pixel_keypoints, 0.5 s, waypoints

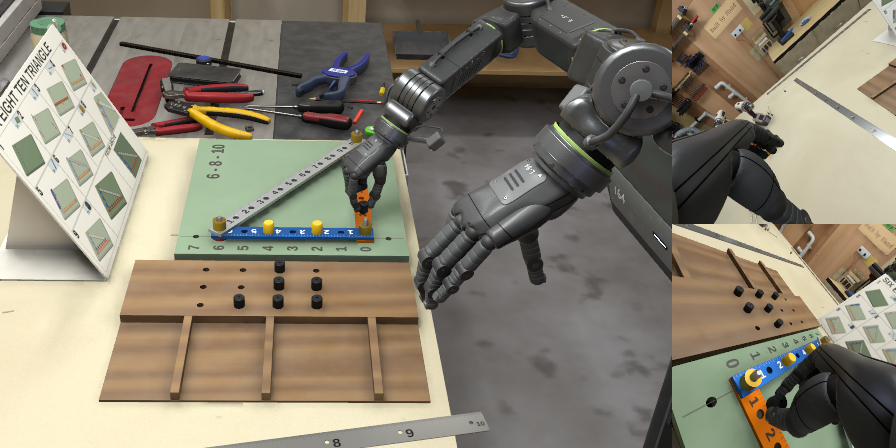R 45 -33 1457, -3 84 54, -89 22 -39, 5, tips 13 26 104, 13 50 106, 5 38 53, -9 35 48, -18 34 44. L 124 47 737, -3 84 54, 98 -7 16, 81, tips 13 10 103, 18 -89 104, 3 -90 105, -11 -90 102, -24 -88 86. Base. Camera 829, 3 -84 -54

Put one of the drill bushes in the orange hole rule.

R531382506532474505521477507t501513496i502487495m500500500r500500499l500501499 L662396500 B500500500
